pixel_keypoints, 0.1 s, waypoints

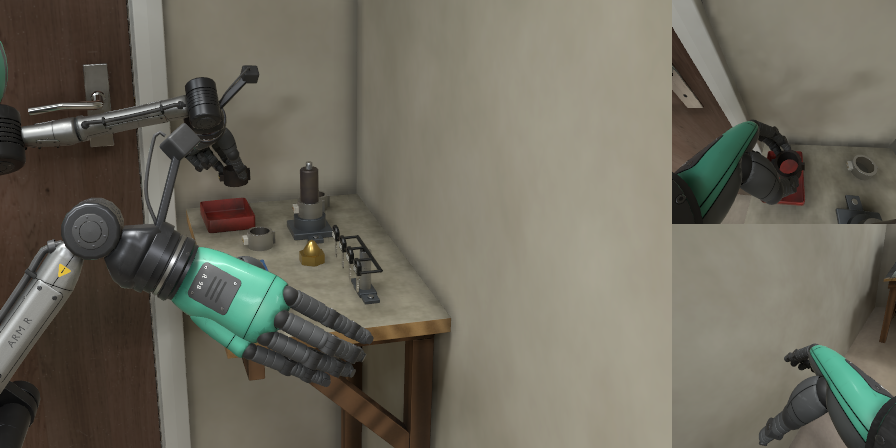R -18 86 970, 60 32 73, 65 33 -68, 96, tips 15 -12 123, 21 106 124, 4 106 125, -13 107 122, -28 104 102. L -180 -95 1814, 41 69 60, 60 29 -75, 35, tips 16 -22 124, 24 -72 125, 6 -72 125, -10 -42 56, -22 -42 51. Base. Camera 692, 0 -93 -37

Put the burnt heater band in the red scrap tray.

R394584500442602500520674500 L355358507394438510382429504t502476493i498513497m500512496r500500500l500500500 B500500500
